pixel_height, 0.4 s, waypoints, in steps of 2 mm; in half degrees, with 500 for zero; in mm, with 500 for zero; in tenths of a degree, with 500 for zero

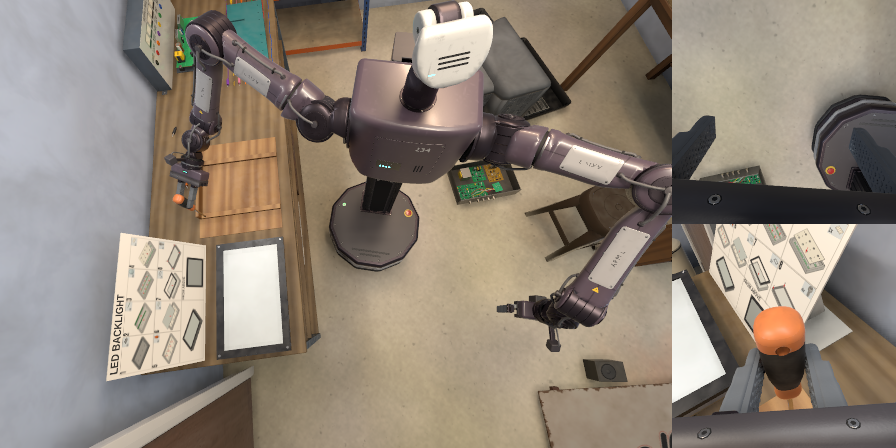R -540 924 365, -32 50 -80, -93 1 38, 32. L 549 1008 10, 0 100 0, -99 0 16, 110. Base. Camera 1903, -3 96 29, 100 3 0

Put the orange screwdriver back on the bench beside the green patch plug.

R183201488499500499468 L518310449500500499500 B434438393
